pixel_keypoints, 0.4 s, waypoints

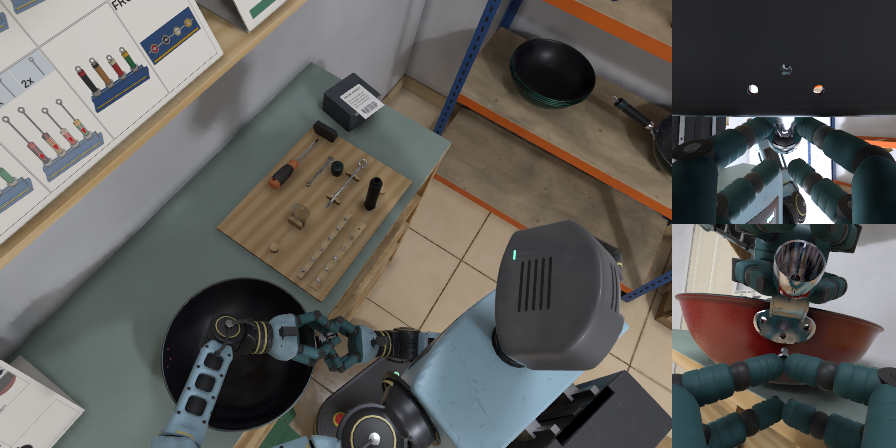R -36 263 1050, -91 -8 -40, -5 -95 31, 0, tips 19 -8 109, 19 8 109, -19 6 110, -19 -7 114. L -15 229 978, 86 11 50, -14 -89 44, 16, tips 19 17 132, 19 -16 131, -19 -11 131, -19 11 131. Base. Camera 1090, 9 -46 -88

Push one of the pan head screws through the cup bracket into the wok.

Rt500504497i500494496m500498499r500502499 L435667498490659495491675501t499497499i500507498m500500500r500500500 B500501500
